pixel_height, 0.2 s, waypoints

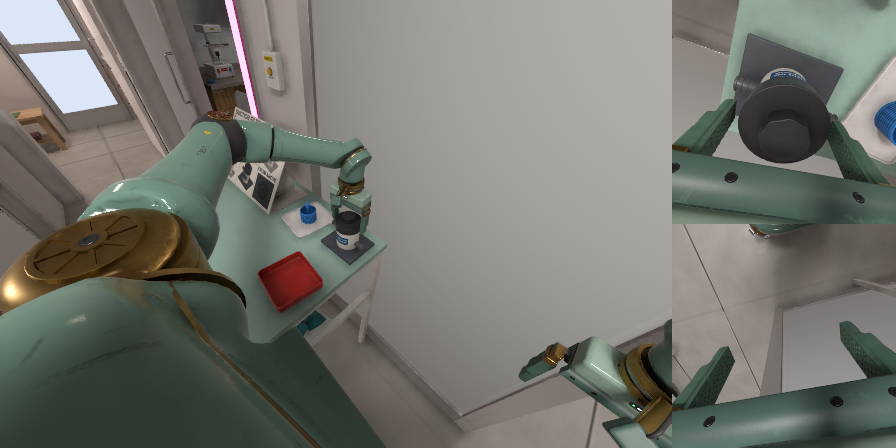R 336 413 59, 0 100 0, -66 0 75, 110. L 39 476 519, -1 100 0, -76 0 65, 95. Base. Head 49 43. Camera 579, 0 68 73, 100 0 0

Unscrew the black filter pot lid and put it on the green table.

R575409166 L348221103500500500453 B500500500
